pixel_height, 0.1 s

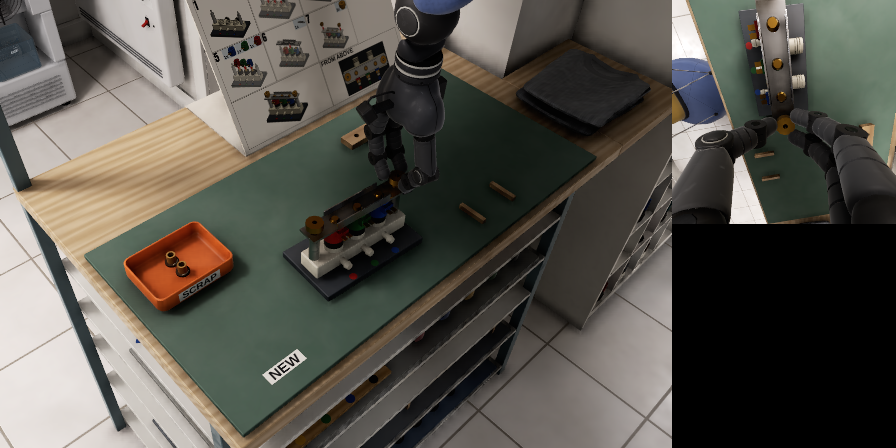R 116 658 741, -2 100 4, -49 -4 87, 15, tips 0 -20 176, 15 17 178, -15 16 177. Base. Camera 785, 3 72 69, 100 -4 0

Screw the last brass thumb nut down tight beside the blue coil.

R398172127500507500485t500513495i500490497m500491497 B500500500
